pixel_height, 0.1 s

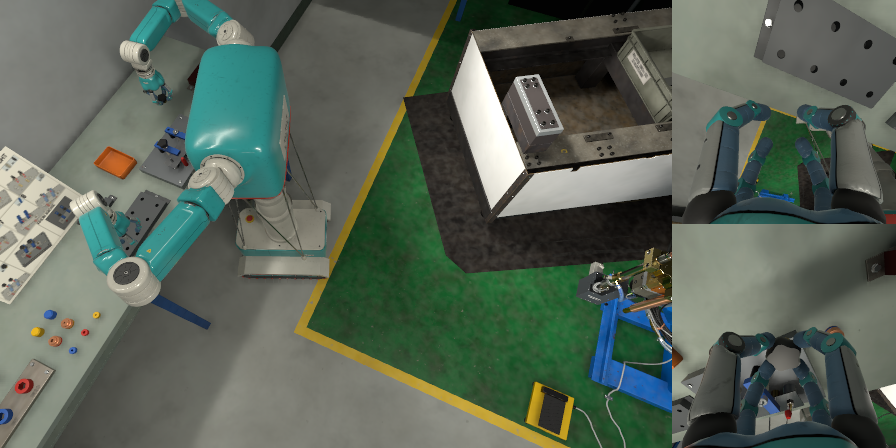R -676 1184 1038, 0 100 0, 100 0 -7, 30, tips 0 -22 123, 22 0 123, 0 21 123, -21 0 122. L -671 1159 464, 0 100 1, -69 -1 72, 41, tips 0 27 123, 27 0 123, 0 -27 123, -27 0 123. Base. Camera 1298, -1 92 40, 100 1 0

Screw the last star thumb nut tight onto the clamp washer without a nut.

R165108114500454500485t500510496i485500494m500485494r514500494 L128234139500500500499t500500500i500500500m500501500r501500500 B500500500
